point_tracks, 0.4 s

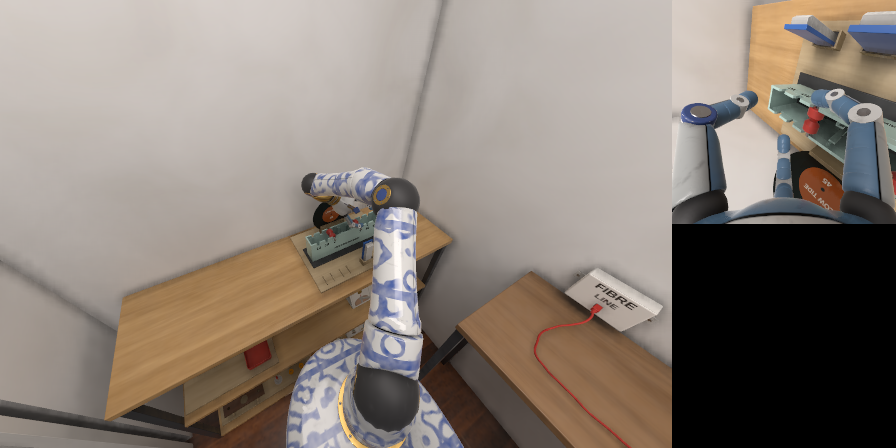R 101 -40 871, 69 33 64, -69 55 46, 69, tips 0 -42 146, 37 21 147, -37 21 146. Base. Camera 1533, 0 -73 -68
0: (340.0, 200.4, 0.794)
1: (369.6, 206.0, 0.850)
2: (352.5, 219.1, 0.891)
3: (0.000, -0.042, 0.146)
4: (0.037, 0.021, 0.147)
5: (-0.037, 0.021, 0.146)
base: (0.000, 0.000, 0.000)

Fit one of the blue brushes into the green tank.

0: (344.8, 194.0, 0.768)
1: (369.4, 214.4, 0.814)
2: (358.6, 215.5, 0.851)
3: (0.000, -0.019, 0.141)
4: (0.012, 0.007, 0.140)
5: (-0.013, 0.007, 0.139)
